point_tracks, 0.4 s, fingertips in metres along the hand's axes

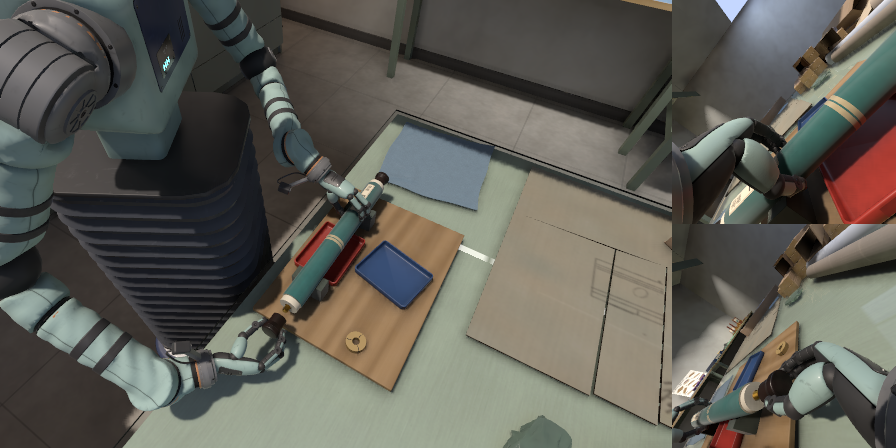R -121 196 722, 50 -66 55, 81 59 -3, 26, tips 12 20 104, 17 59 105, 3 58 104. L 38 -19 893, 34 73 59, -80 -11 59, 39, tips 12 -13 104, 17 -64 105, 3 -65 105. Base. Camera 753, 3 -63 -78
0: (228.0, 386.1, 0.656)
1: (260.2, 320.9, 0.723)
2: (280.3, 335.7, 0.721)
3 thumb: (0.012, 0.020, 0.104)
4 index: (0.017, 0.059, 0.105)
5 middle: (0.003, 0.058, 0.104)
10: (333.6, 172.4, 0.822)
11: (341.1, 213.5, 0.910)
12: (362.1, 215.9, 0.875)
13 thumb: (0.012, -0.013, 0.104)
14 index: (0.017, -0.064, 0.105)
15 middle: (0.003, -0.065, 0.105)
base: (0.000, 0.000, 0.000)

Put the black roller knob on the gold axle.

0: (231.2, 381.1, 0.666)
1: (266.3, 318.9, 0.728)
2: (279.8, 328.9, 0.727)
3 thumb: (0.014, 0.037, 0.100)
4 index: (0.017, 0.046, 0.102)
5 middle: (0.004, 0.054, 0.103)
10: (333.6, 172.5, 0.822)
11: (343.7, 213.9, 0.906)
12: (359.4, 215.7, 0.880)
13 thumb: (0.016, -0.052, 0.090)
14 index: (0.017, -0.038, 0.097)
15 middle: (0.004, -0.050, 0.100)
